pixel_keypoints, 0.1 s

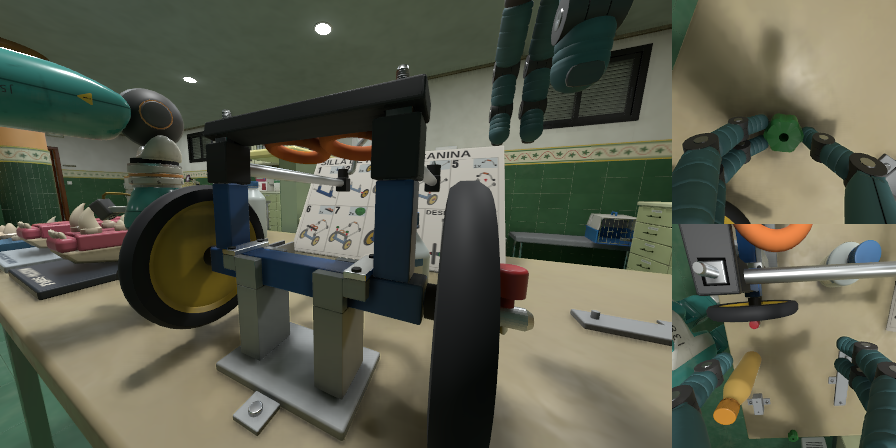R 134 -81 150, -1 99 15, 46 -13 88, 102, tips 0 -60 145, 12 59 147, -12 59 147. L -247 94 332, -1 99 15, -6 -15 99, 29, tips 0 24 146, 12 -23 147, -12 -22 147. Base. Head -8 9. Camera 1075, 0 -99 -15

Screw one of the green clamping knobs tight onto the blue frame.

Rt500500500i500501500m500500500 L325472500340587475327601529t500483494i500513496m500512496
